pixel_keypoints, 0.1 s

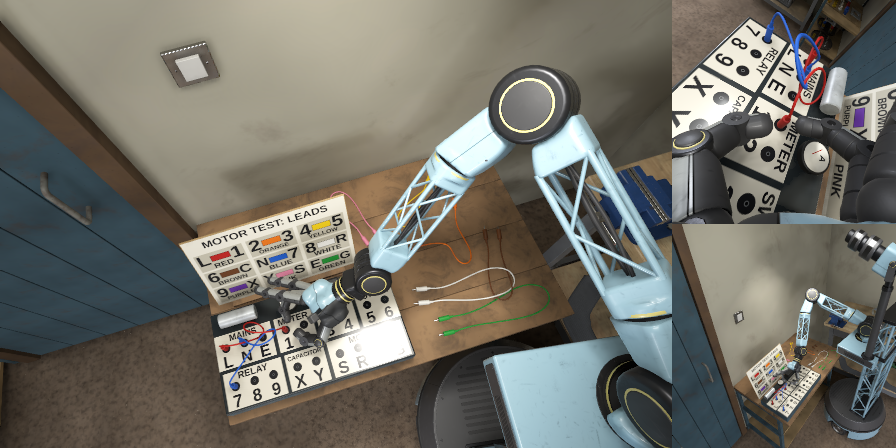R -114 260 1051, -71 56 44, -59 -80 7, 23, tips 0 -24 158, 30 122 160, 0 22 160, -30 125 157. Camera 1172, -6 -42 -91

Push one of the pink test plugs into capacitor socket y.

R505610477475654479467636479t500500500i500504497m500499500r500500500
